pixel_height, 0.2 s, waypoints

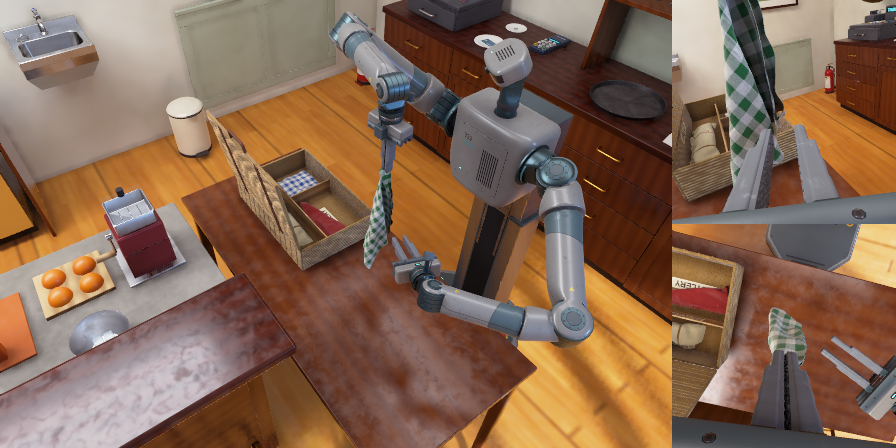R 136 913 1124, 0 100 1, 64 0 -77, 2. L 183 1124 1023, -22 21 95, 97 0 23, 23. Base. Camera 1403, -1 71 70, 100 1 0

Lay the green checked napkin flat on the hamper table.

R386166491500500500501 L397236281501510501500 B500500500
